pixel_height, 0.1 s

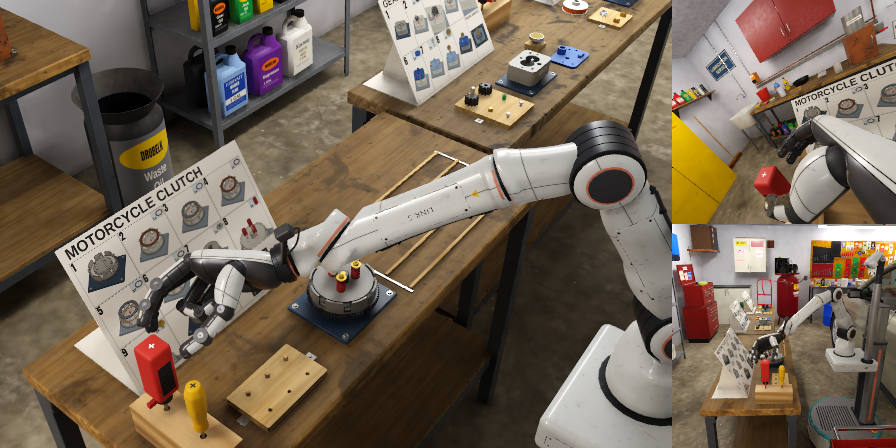R -252 887 789, -56 44 -70, -78 0 62, 66, tips 21 23 177, 33 110 178, 9 110 178, -14 57 94, -30 56 84. Base. Camera 1108, 0 65 76, 100 0 0

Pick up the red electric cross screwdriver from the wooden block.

R162339213500501500501t500500500i500500500m500500500r500500500l500500500 B500500500
